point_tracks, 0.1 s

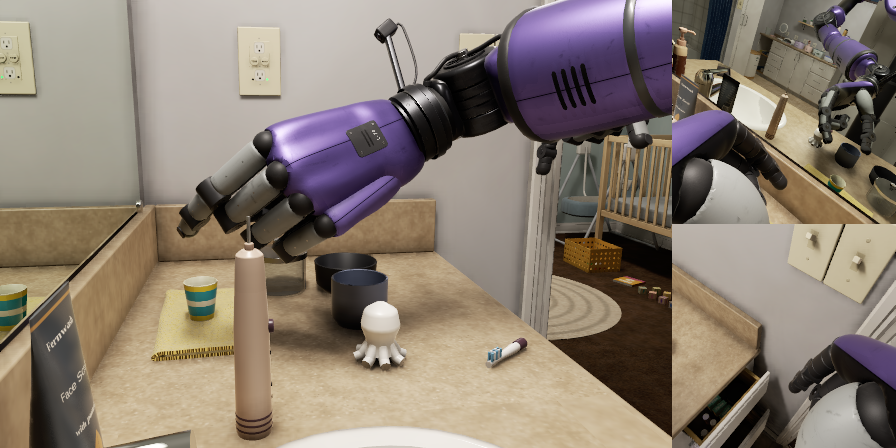R 416 -121 944, -18 96 -20, -38 12 92, 122, tips 26 -19 216, 27 183 217, 11 76 130, -17 70 116, -37 68 104. L -134 -12 706, -72 47 51, 50 -17 85, 58, tips 26 -24 218, 27 -140 220, 10 -76 130, -17 -71 115, -37 -69 104. Camera 290, 0 -98 -21
0: (593.0, 83.6, 0.968)
1: (622.5, 139.0, 0.879)
2: (554.9, 159.4, 1.009)
3: (0.026, -0.019, 0.216)
4: (0.027, 0.183, 0.217)
5: (0.011, 0.076, 0.130)
6: (-0.017, 0.070, 0.116)
7: (-0.037, 0.068, 0.104)
10: (292.6, 162.3, 0.645)
11: (246.6, 208.8, 0.739)
12: (205.1, 218.8, 0.673)
13: (0.026, -0.024, 0.218)
14: (0.027, -0.140, 0.220)
15: (0.010, -0.076, 0.130)
16: (-0.017, -0.071, 0.115)
17: (-0.037, -0.069, 0.104)

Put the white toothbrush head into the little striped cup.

0: (593.1, 83.6, 0.968)
1: (622.5, 139.1, 0.879)
2: (554.9, 159.3, 1.009)
3: (0.026, -0.018, 0.216)
4: (0.027, 0.182, 0.217)
7: (-0.036, 0.068, 0.105)
10: (292.5, 162.3, 0.645)
11: (251.9, 207.5, 0.749)
12: (198.4, 220.5, 0.663)
13: (0.026, -0.004, 0.220)
14: (0.027, -0.159, 0.222)
16: (-0.017, -0.070, 0.115)
17: (-0.037, -0.069, 0.103)
